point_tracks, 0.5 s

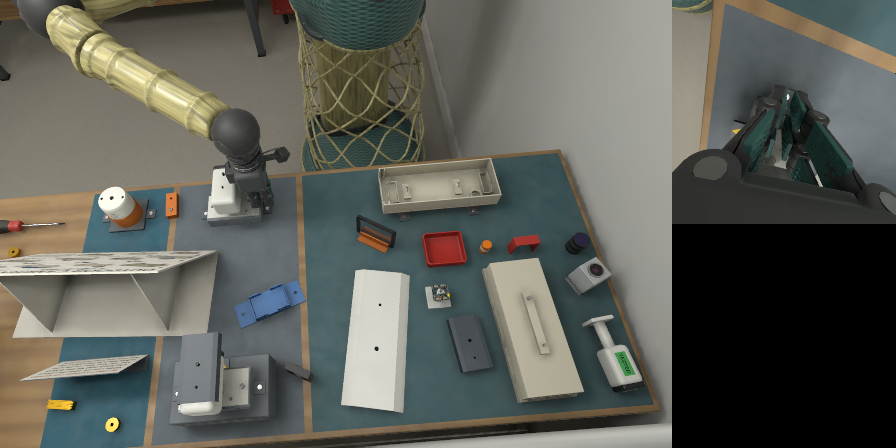R -170 -59 985, 5 46 89, 12 88 -46, 7. Camera 1741, -5 -46 -89
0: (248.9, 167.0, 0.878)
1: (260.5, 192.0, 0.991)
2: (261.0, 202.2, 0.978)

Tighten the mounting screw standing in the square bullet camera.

0: (248.7, 170.6, 0.878)
1: (261.6, 196.5, 0.989)
2: (259.4, 204.0, 0.980)
